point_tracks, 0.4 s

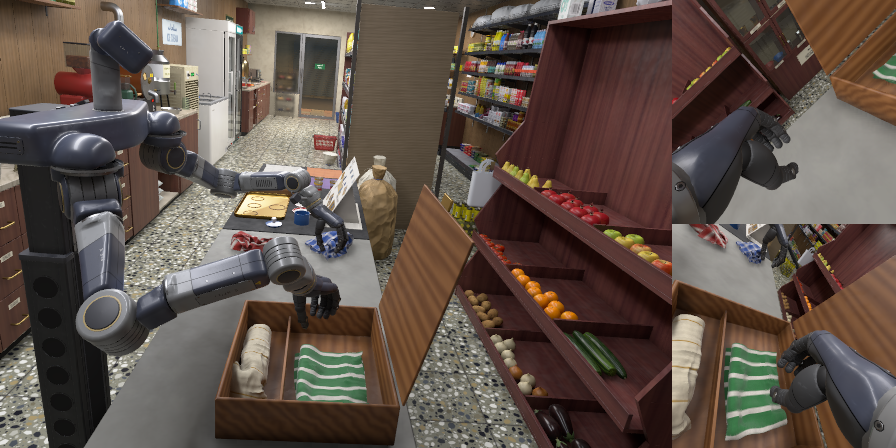R -56 203 1010, -1 90 44, 45 -39 80, 29, tips 15 25 124, 21 68 125, 4 68 125, -12 69 122, -27 71 109. L -19 77 1463, -2 97 24, -97 -8 24, 30, tips 15 -24 124, 21 -70 125, 4 -70 125, -12 -69 121, -28 -71 109. Base. Camera 745, 8 -94 -33
0: (308.5, 269.0, 0.957)
1: (303.8, 322.1, 0.991)
2: (314.9, 309.8, 1.030)
3: (0.015, 0.025, 0.124)
4: (0.021, 0.068, 0.125)
5: (0.004, 0.068, 0.125)
6: (-0.012, 0.069, 0.122)
7: (-0.027, 0.071, 0.109)
10: (329.6, 210.1, 1.435)
11: (321.3, 246.5, 1.469)
12: (336.7, 247.9, 1.457)
13: (0.015, -0.024, 0.124)
14: (0.021, -0.070, 0.125)
15: (0.004, -0.070, 0.125)
16: (-0.012, -0.069, 0.121)
17: (-0.028, -0.071, 0.109)
base: (0.000, 0.000, 0.000)

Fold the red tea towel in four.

0: (308.0, 263.9, 0.959)
1: (302.4, 316.8, 0.993)
2: (314.4, 305.1, 1.031)
4: (0.020, 0.069, 0.125)
5: (0.004, 0.069, 0.125)
7: (-0.028, 0.071, 0.109)
10: (329.7, 210.1, 1.435)
11: (321.3, 246.5, 1.469)
12: (336.7, 248.0, 1.457)
13: (0.015, -0.023, 0.124)
15: (0.005, -0.070, 0.125)
